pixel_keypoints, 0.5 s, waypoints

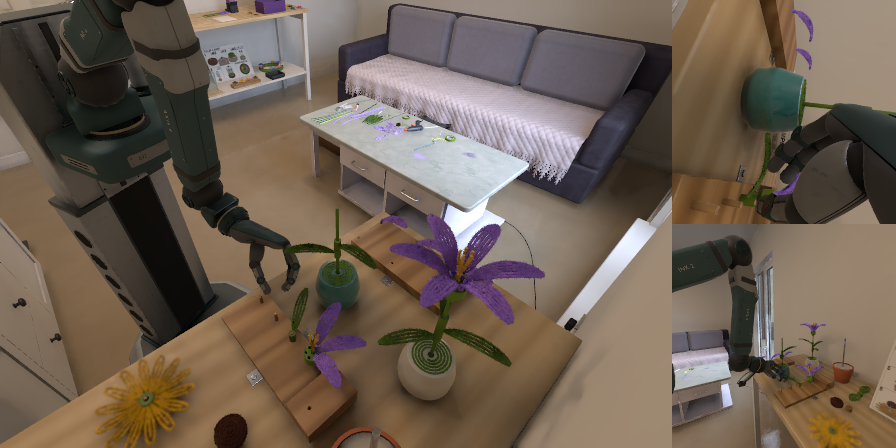R -117 120 669, 17 98 -14, 98 -17 0, 22, tips 15 28 124, 24 65 126, 6 65 125. Base. Camera 1443, -1 -75 -66

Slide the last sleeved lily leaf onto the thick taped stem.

R429512560432592495448589526t500500499i500500499m500500500 B500500500
